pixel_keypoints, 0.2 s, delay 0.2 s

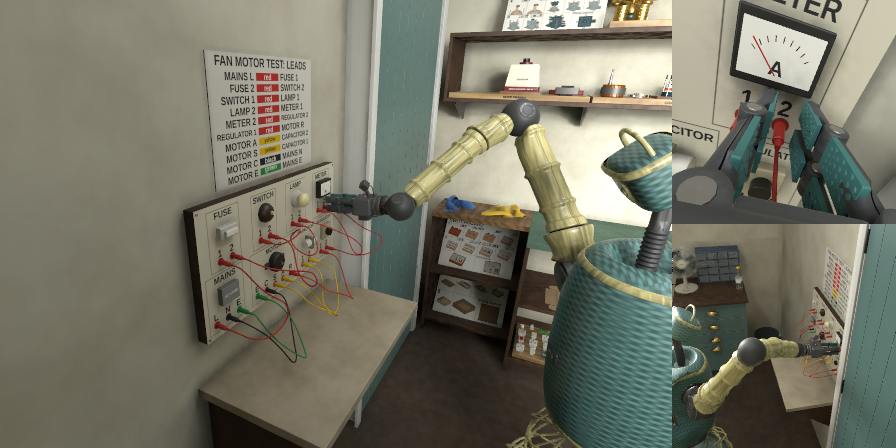R -8 -70 1310, -88 -8 46, 46 -30 83, 24. Base. Camera 1500, 2 -94 -34

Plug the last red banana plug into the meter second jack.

R556476467
